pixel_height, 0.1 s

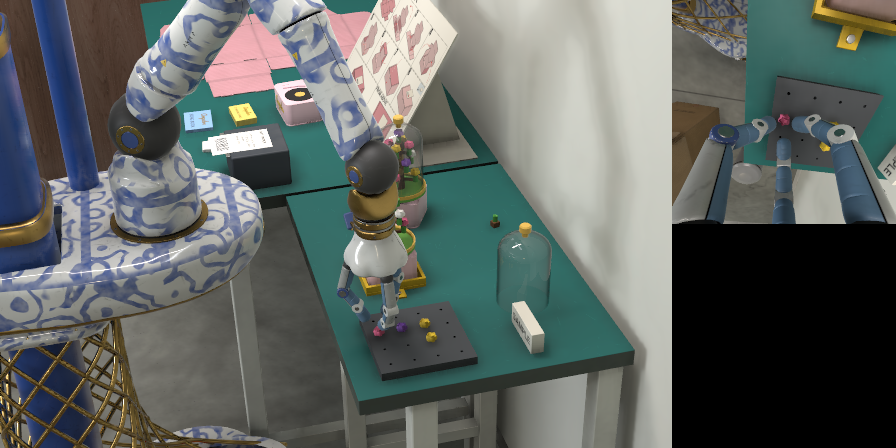R 8 998 1353, 0 100 1, 99 0 -14, 23, tips 0 -19 147, 17 10 147, -17 10 147. Base. Camera 1053, -3 53 85, 100 5 0

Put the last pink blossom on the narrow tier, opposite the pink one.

R377322038500500500501i501501500m500500500
